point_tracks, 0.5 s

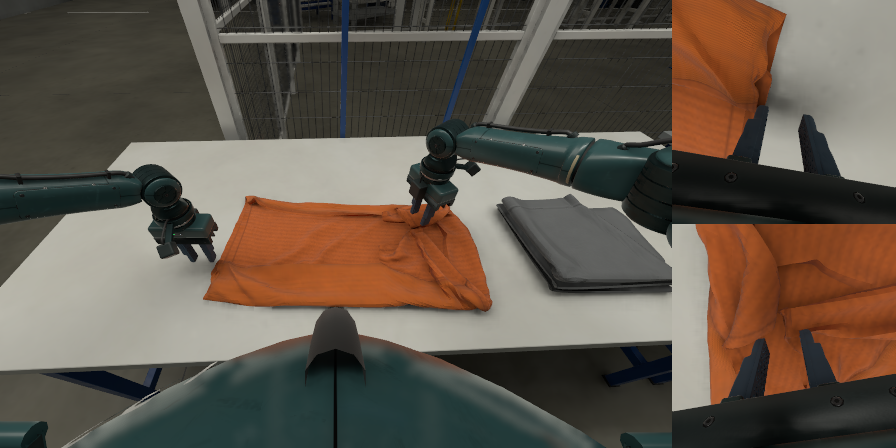R 210 -23 648, -1 66 75, 39 69 -61, 33. L -311 75 605, 0 67 74, -100 -1 0, 33. Base. Head 0 48. Camera 1340, 0 -67 -74
0: (433.1, 175.4, 0.558)
1: (413.1, 206.9, 0.664)
2: (425.6, 221.0, 0.633)
10: (178.5, 219.9, 0.516)
11: (190.0, 255.0, 0.605)
12: (212.6, 255.1, 0.605)
base: (0.000, 0.000, 0.000)
head: (-0.002, 0.839)

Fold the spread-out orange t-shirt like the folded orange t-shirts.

0: (441.3, 164.6, 0.528)
1: (416.6, 199.4, 0.634)
2: (434.7, 213.8, 0.602)
10: (175.8, 192.2, 0.502)
11: (187.8, 230.7, 0.594)
12: (211.5, 234.0, 0.587)
head: (-0.003, 0.839)
